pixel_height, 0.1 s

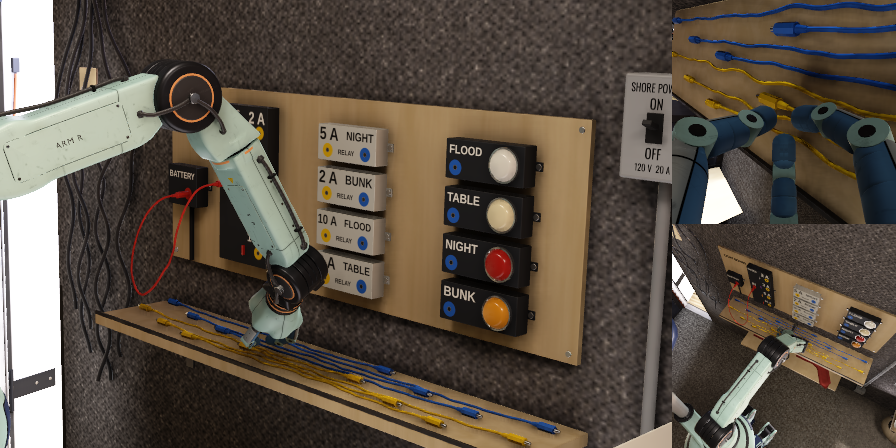R -118 542 1893, -26 62 74, 21 78 -59, 14, tips 0 -15 146, 13 7 146, -13 7 146. Base. Camera 583, 0 18 98, 100 -2 0

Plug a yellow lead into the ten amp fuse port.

R261335040500500500501t500500500i500500500m500501500 B500500500
